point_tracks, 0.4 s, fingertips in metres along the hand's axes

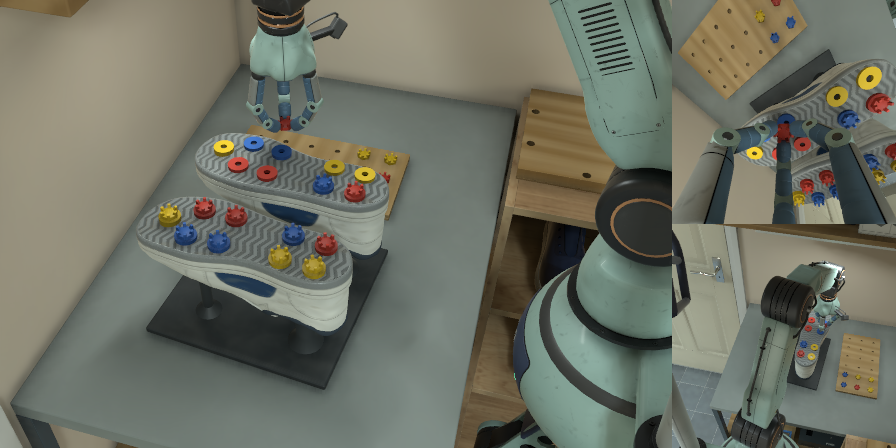R -72 -150 1084, -1 70 71, 10 71 -70, 17, tips 0 -17 147, 14 8 146, -15 8 147. Base. Camera 895, 1 -72 -70
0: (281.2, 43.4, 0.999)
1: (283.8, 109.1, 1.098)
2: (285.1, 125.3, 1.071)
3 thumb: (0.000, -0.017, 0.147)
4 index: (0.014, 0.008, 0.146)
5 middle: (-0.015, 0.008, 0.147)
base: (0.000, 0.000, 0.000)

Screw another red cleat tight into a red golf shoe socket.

0: (260.6, 76.1, 0.969)
1: (262.9, 145.1, 1.061)
2: (267.9, 154.8, 1.046)
3 thumb: (0.000, -0.013, 0.145)
4 index: (0.011, 0.006, 0.145)
5 middle: (-0.011, 0.006, 0.145)
